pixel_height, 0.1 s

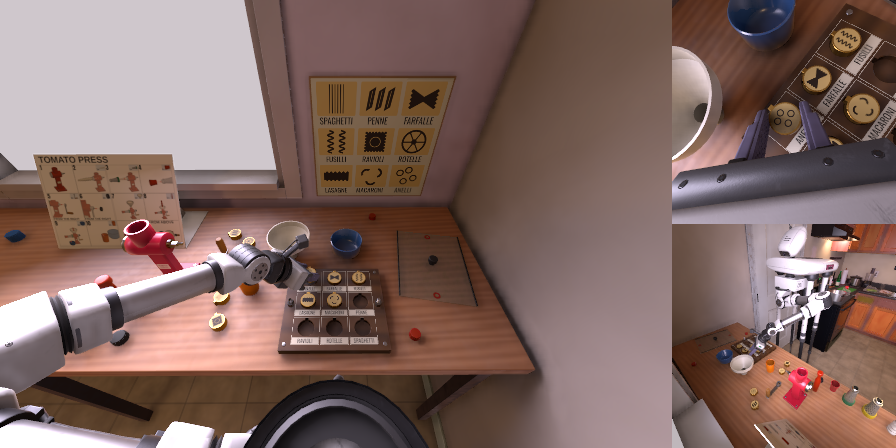R -75 548 394, 42 78 47, 75 0 -67, 37. Base. Head 0 43. Camera 610, 0 68 73, 100 0 0

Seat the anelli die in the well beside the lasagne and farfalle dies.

R308271060500500500490 B500500500 E499499
